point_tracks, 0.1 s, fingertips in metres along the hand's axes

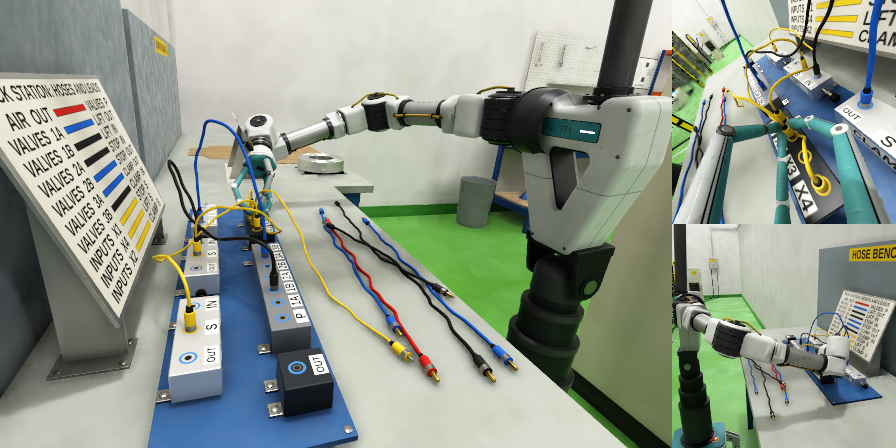R -181 -28 847, 9 79 -61, -63 52 58, 7, tips 0 -9 198, 14 4 199, -7 0 198. Base. Camera 354, 6 -94 -35
0: (258.2, 173.8, 0.920)
1: (259.2, 207.4, 0.839)
2: (253.3, 213.7, 0.855)
3 thumb: (0.000, -0.009, 0.198)
4 index: (0.014, 0.004, 0.199)
5 middle: (-0.007, 0.000, 0.198)
base: (0.000, 0.000, 0.000)

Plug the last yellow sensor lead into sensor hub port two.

0: (257.5, 177.9, 0.924)
1: (260.2, 210.2, 0.839)
2: (250.7, 220.1, 0.865)
3 thumb: (0.001, 0.011, 0.191)
4 index: (-0.016, -0.017, 0.182)
5 middle: (0.019, 0.004, 0.189)
